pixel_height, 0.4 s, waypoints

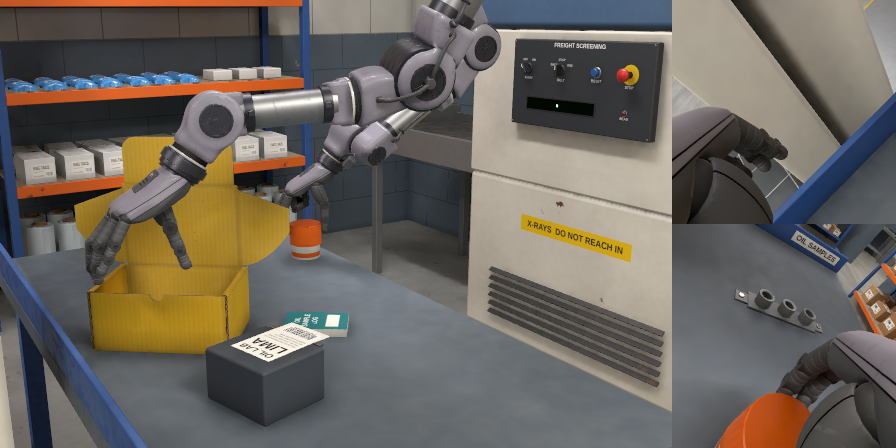R -72 438 1632, 1 100 0, -100 1 -7, 60, tips 15 6 124, 24 81 125, 5 81 124, -12 43 56, -28 41 50. L -266 326 1018, 0 100 0, 94 0 34, 96, tips 15 12 123, 26 -105 124, 5 -106 125, -16 -106 122, -40 -102 103. Base. Camera 505, 0 26 97, 100 1 0

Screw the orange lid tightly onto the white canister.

R304229060501573501485t503540493i498480497m500482496r500500500l500500500 L141265179 B500500500
